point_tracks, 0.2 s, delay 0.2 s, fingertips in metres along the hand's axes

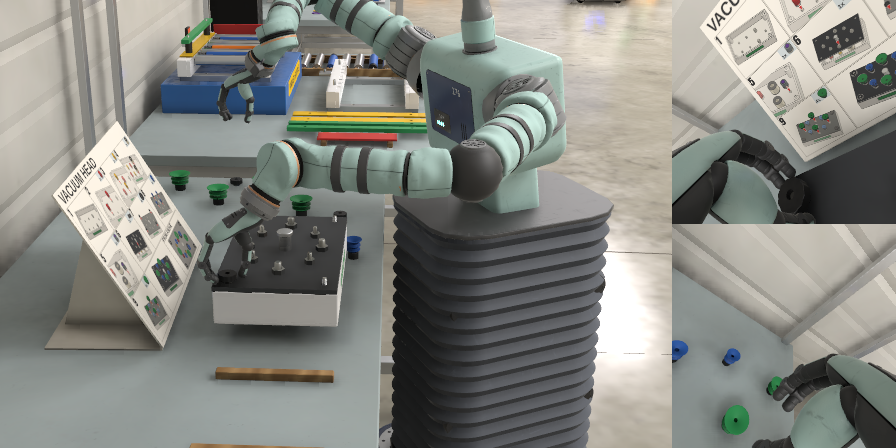R -211 -230 2030, 0 93 37, -88 -17 44, 37, tips 13 15 104, 20 64 105, 5 64 105. L -173 79 1518, 0 93 37, 94 -13 31, 34, tips 13 -16 104, 20 -63 105, 5 -63 105. Base. Camera 750, 0 -93 -37
0: (234.0, 60.0, 1.986)
1: (247.4, 117.3, 2.017)
2: (225.2, 114.0, 2.043)
3 thumb: (0.013, 0.015, 0.104)
4 index: (0.020, 0.064, 0.105)
5 middle: (0.005, 0.064, 0.105)
10: (223.3, 202.1, 1.473)
11: (243.2, 269.8, 1.526)
12: (210.4, 274.7, 1.509)
13 thumb: (0.013, -0.016, 0.104)
14 index: (0.020, -0.063, 0.105)
15 middle: (0.005, -0.063, 0.105)
base: (0.000, 0.000, 0.000)

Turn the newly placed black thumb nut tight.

0: (233.9, 60.0, 1.986)
1: (247.4, 117.3, 2.018)
2: (225.0, 114.0, 2.043)
3 thumb: (0.013, 0.014, 0.104)
10: (222.9, 201.1, 1.474)
11: (234.7, 265.3, 1.540)
12: (216.7, 277.9, 1.494)
14 index: (0.021, -0.063, 0.105)
